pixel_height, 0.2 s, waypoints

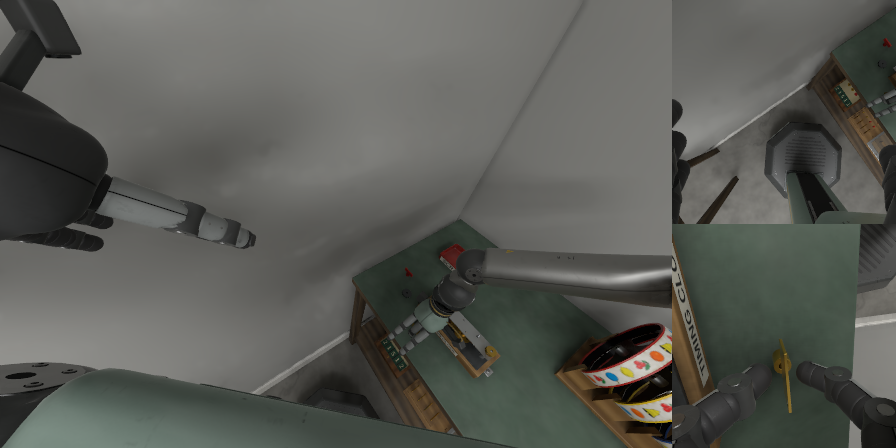R 249 717 219, -12 99 -7, -86 -14 -49, 16, tips 0 -18 144, 23 90 139, 0 16 146, -23 95 135. L -163 158 139, 6 91 42, 99 0 -15, 126, tips 0 76 145, 23 -74 147, 0 -74 147, -23 -74 147. Base. Camera 752, 0 74 67, 100 0 0

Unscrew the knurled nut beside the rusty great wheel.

R418328040500503500505t500496501i500511493m500503501r500506495 L162226593 B500500500
